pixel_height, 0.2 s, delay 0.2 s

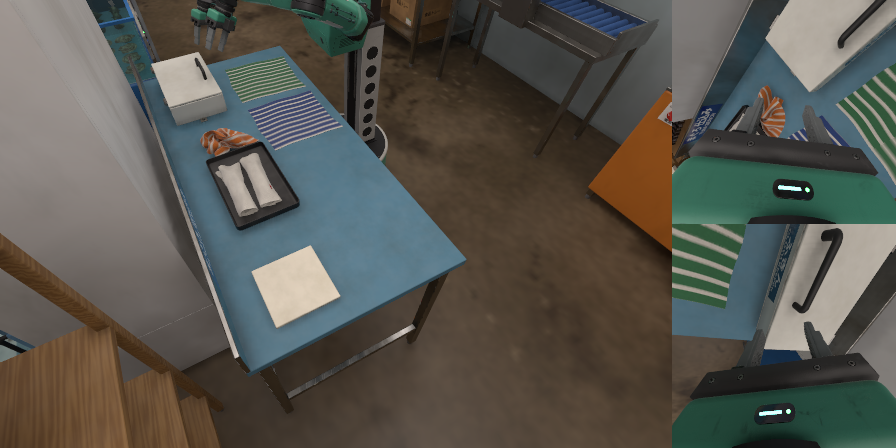R -592 783 1591, -32 92 -23, -44 -35 -82, 58. L -464 689 1352, -42 84 -34, 37 50 78, 58. Base. Camera 967, -1 80 60, 100 1 0

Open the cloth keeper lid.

R201045179487527501494 L204039303482526502495 B500500500
